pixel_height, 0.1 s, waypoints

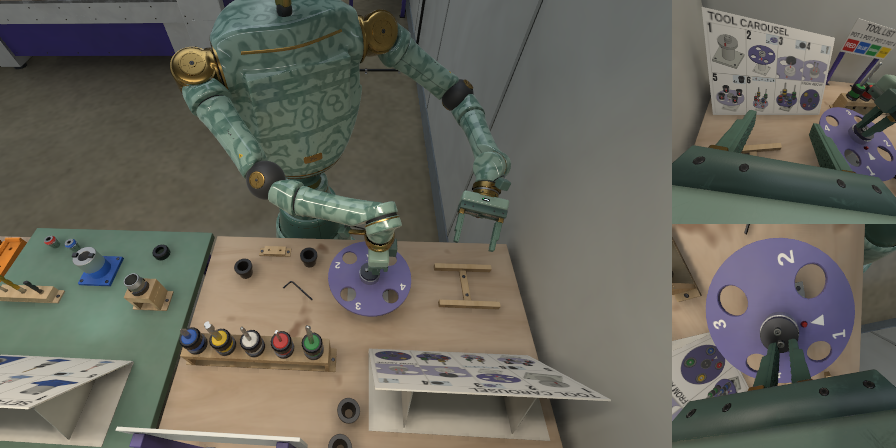R 81 819 457, 0 100 -1, 6 1 100, 15. L 324 744 483, -30 40 -86, -95 -1 33, 75. Base. Camera 971, -2 81 59, 100 3 0

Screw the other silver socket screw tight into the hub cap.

R372268152501500500498 L473240228500500500500 B500500500
